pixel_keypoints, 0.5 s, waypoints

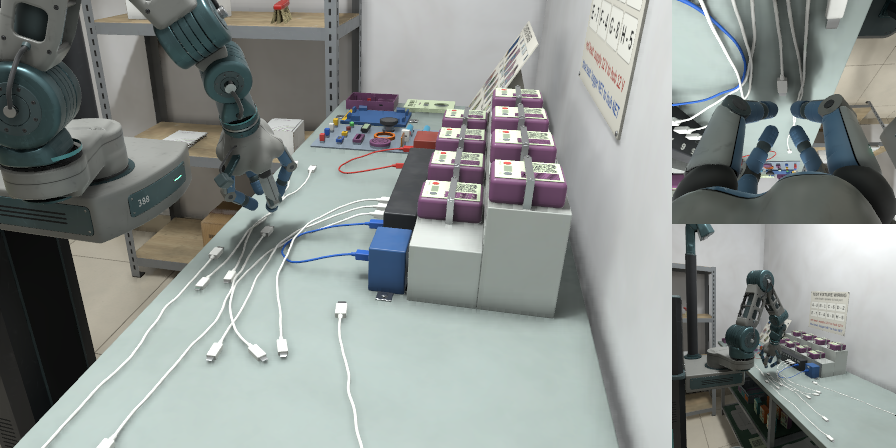R -126 -51 1034, 13 64 76, -50 -62 61, 29, tips 0 -24 158, 25 0 158, 0 24 158, -24 0 158. Base. Camera 1276, -1 -90 -44

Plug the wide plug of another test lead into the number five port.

R411420516437504512424477515t500500500i500500500m500500500r500500500 B500500500
